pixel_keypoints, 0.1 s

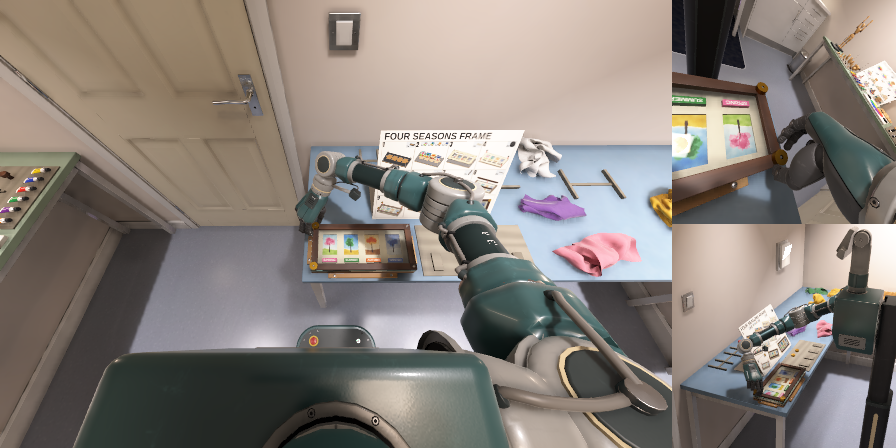R -70 6 748, -1 46 89, -65 67 -35, 31, tips 13 25 124, 23 73 126, 7 69 126, -10 40 65, -21 39 59. Base. Head 0 62. Camera 1495, 0 -47 -88

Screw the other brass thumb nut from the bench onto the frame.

R475472503480492502477509502t502500500i500494499m500500500r500500499l500500499 B500500501
